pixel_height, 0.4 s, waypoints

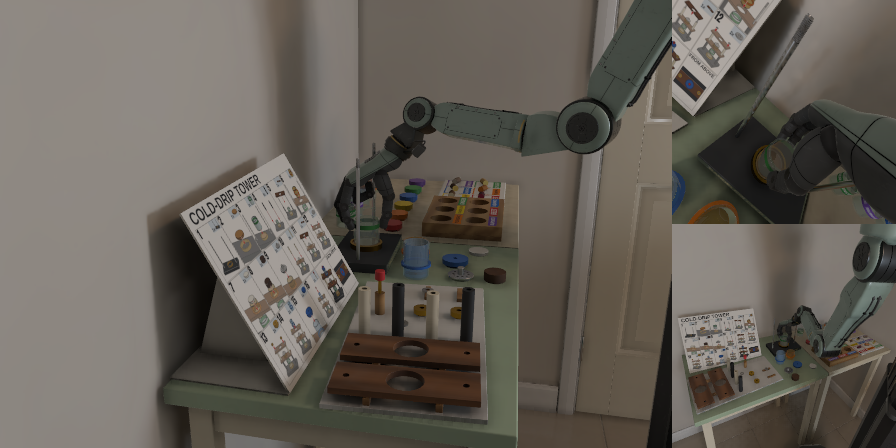R 61 446 1426, 1 100 -2, -100 1 8, 52, tips 19 19 149, 31 90 150, 8 90 150, -14 52 67. Base. Camera 529, 0 30 95, 100 1 0

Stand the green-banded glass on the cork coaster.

R365220082500500500517t500493500i500510500m500509500r500499506 B500500500
